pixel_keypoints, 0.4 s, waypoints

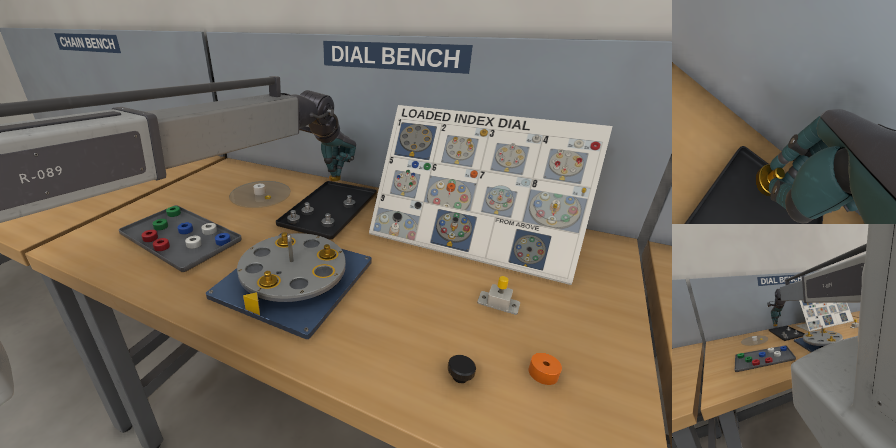R -3 -145 1118, 3 87 50, 47 -45 76, 0, tips 15 41 121, 24 62 123, 6 49 121, -8 28 67, -16 30 57. Base. Camera 494, -3 -87 -50

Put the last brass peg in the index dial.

R497354490495422488500416494t502511496i499491498m500496498r500500496l500500499 B500500500
